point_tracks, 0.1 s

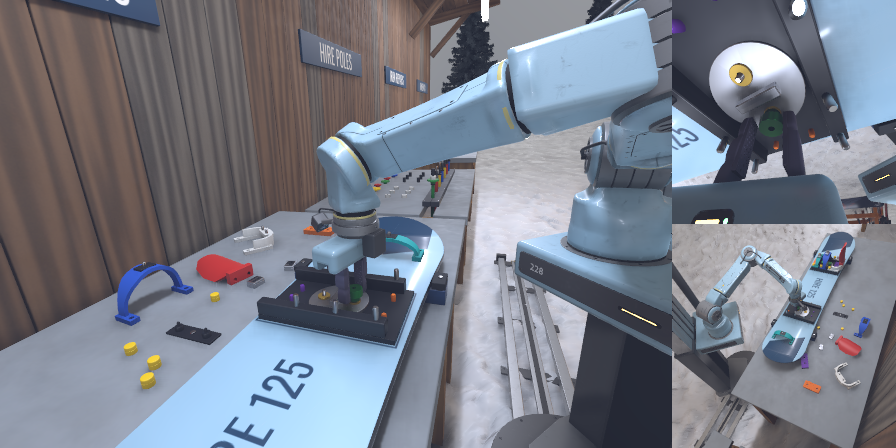R 35 95 523, 7 95 30, 63 -28 73, 31. Base. Camera 325, -7 -95 -30
0: (353.6, 209.8, 0.487)
1: (347.6, 290.7, 0.505)
2: (366.6, 277.2, 0.542)
base: (0.000, 0.000, 0.000)

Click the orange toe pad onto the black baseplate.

0: (354.1, 206.1, 0.485)
1: (348.4, 287.3, 0.503)
2: (367.1, 273.9, 0.541)
